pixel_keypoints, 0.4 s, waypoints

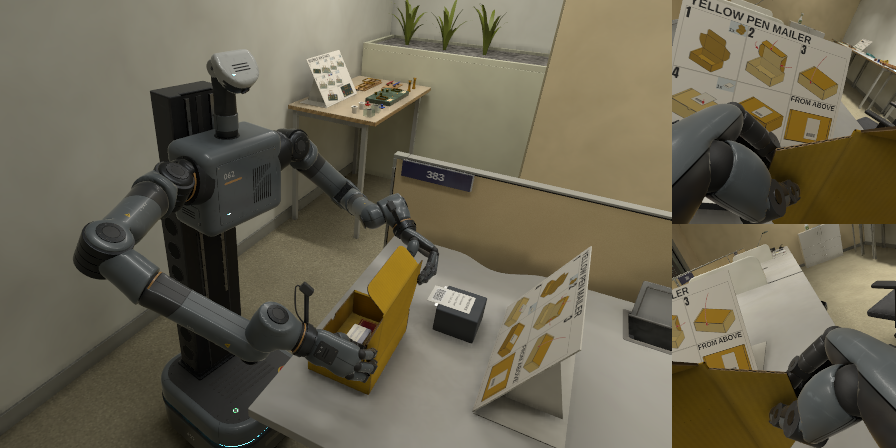R 66 265 986, 57 25 78, 68 39 -62, 0, tips 16 39 122, 24 52 124, 6 54 124, -13 56 121. L 212 135 1233, -25 88 -41, -96 -17 22, 0, tips 18 -38 122, 24 -51 123, 6 -52 124, -13 -52 120. Base. Camera 875, 5 -87 -49

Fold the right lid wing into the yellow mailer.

R491681509524683503531692502t503517493i499490495m500493496r500496499 L580513504574575501582576504t503485494i499510496m500506497r500502499 B500500500
